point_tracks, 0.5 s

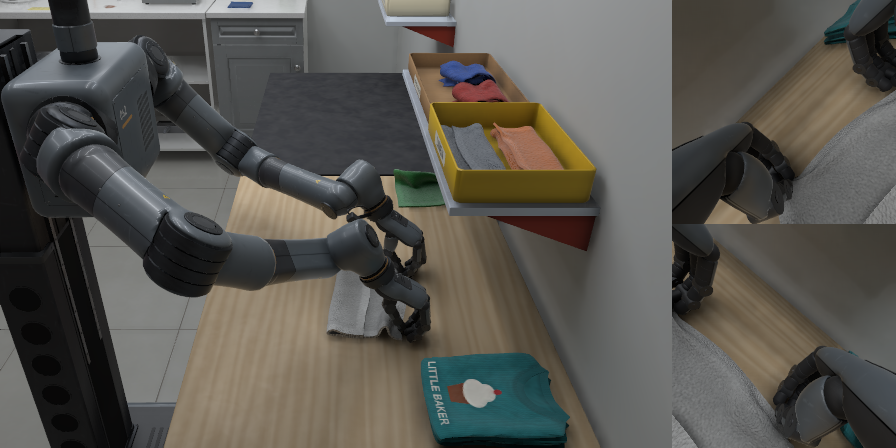R 127 195 1169, -5 86 51, 100 3 4, 0, tips 17 46 119, 25 58 123, 6 58 123, -14 59 121. L 143 99 1330, -3 86 51, -98 -12 16, 0, tips 17 -46 119, 25 -59 123, 6 -60 123, -14 -58 121. Base. Camera 782, 0 -86 -51
0: (408.4, 273.8, 1.108)
1: (396.2, 324.9, 1.169)
2: (406.6, 325.2, 1.169)
3: (0.017, 0.046, 0.119)
4: (0.025, 0.058, 0.123)
5: (0.006, 0.058, 0.123)
6: (-0.014, 0.059, 0.121)
10: (405.1, 221.1, 1.269)
11: (395.9, 267.9, 1.332)
12: (405.0, 269.1, 1.328)
13: (0.017, -0.046, 0.119)
14: (0.025, -0.059, 0.123)
15: (0.006, -0.060, 0.123)
16: (-0.014, -0.058, 0.121)
base: (0.000, 0.000, 0.000)

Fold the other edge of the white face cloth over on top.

0: (405.1, 275.8, 1.111)
1: (392.6, 326.7, 1.171)
2: (403.2, 327.1, 1.172)
3: (0.021, 0.069, 0.108)
4: (0.024, 0.044, 0.117)
5: (0.006, 0.051, 0.120)
6: (-0.014, 0.056, 0.121)
10: (402.6, 222.8, 1.272)
11: (393.1, 269.2, 1.336)
12: (402.2, 270.5, 1.333)
13: (0.021, -0.069, 0.107)
14: (0.023, -0.040, 0.115)
15: (0.006, -0.049, 0.120)
16: (-0.014, -0.055, 0.121)
